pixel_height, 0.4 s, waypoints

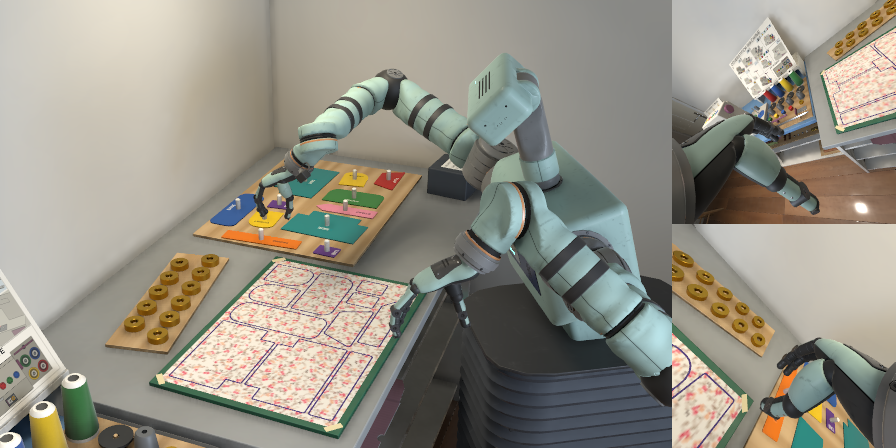R -130 752 1574, 0 100 -1, -93 0 37, 42, tips 13 11 104, 20 66 106, 5 66 105. L 134 629 954, 0 100 0, 99 0 14, 81, tips 13 10 103, 18 -89 104, 3 -90 105. Base. Camera 885, 0 44 90, 100 0 0

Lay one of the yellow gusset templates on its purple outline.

R266199098501543500496t500502500i500499500m500498500 L430323256500500500500 B500500500
